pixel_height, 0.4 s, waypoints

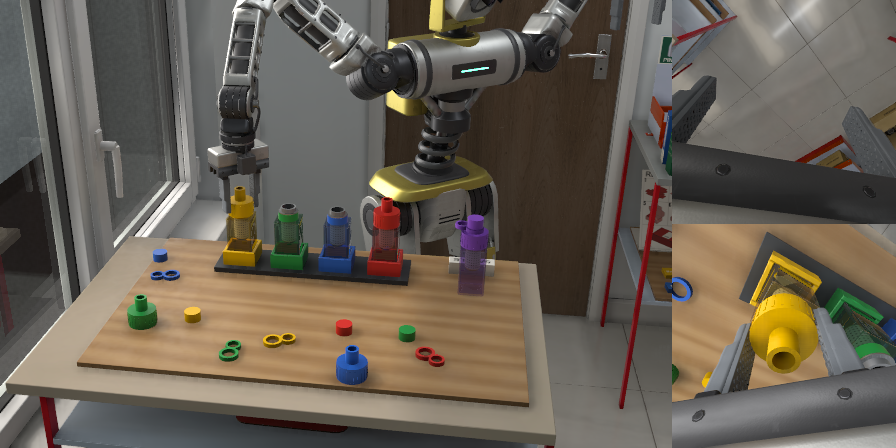R -190 701 1621, 0 100 -1, 84 1 54, 50. L 640 392 1886, 0 100 0, 88 0 48, 110. Base. Camera 847, 0 42 91, 100 0 0

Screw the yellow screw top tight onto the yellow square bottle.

R240203145501524500494 L635020455 B500500500
